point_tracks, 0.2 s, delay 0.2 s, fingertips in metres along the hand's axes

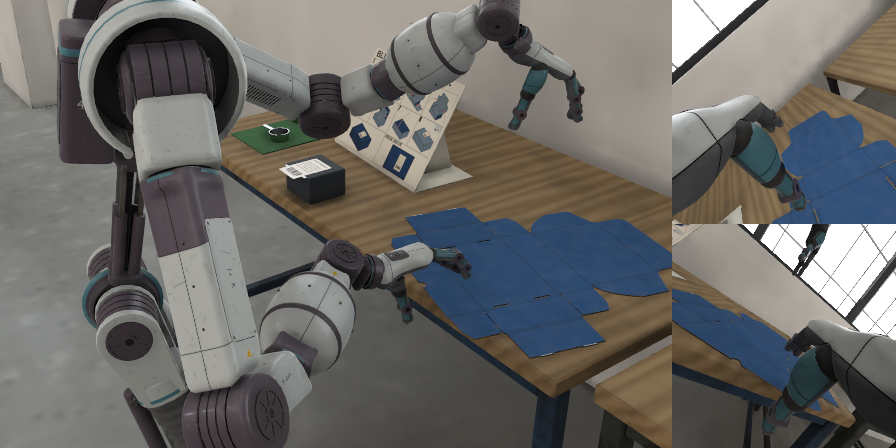R 195 136 1666, 52 63 57, 75 -66 4, 119, tips 21 -14 152, 30 130 154, 6 130 155. L 436 -221 1727, 2 88 47, -95 16 -27, 119, tips 22 14 152, 30 -130 154, 6 -130 154. Base. Camera 1741, -2 -88 -47
0: (403.8, 254.5, 1.598)
1: (406.5, 314.2, 1.663)
2: (458.2, 268.1, 1.669)
3 thumb: (0.021, -0.014, 0.152)
4 index: (0.030, 0.130, 0.154)
5 middle: (0.006, 0.130, 0.155)
10: (550.9, 60.2, 1.671)
11: (515.1, 120.8, 1.708)
12: (574.1, 112.4, 1.746)
13 thumb: (0.022, 0.014, 0.152)
14 index: (0.030, -0.130, 0.154)
15 middle: (0.006, -0.130, 0.154)
base: (0.000, 0.000, 0.000)

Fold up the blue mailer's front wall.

0: (389.3, 241.8, 1.624)
1: (398.0, 299.0, 1.693)
2: (447.3, 251.6, 1.687)
10: (550.9, 60.3, 1.671)
11: (515.1, 120.9, 1.708)
12: (574.1, 112.4, 1.746)
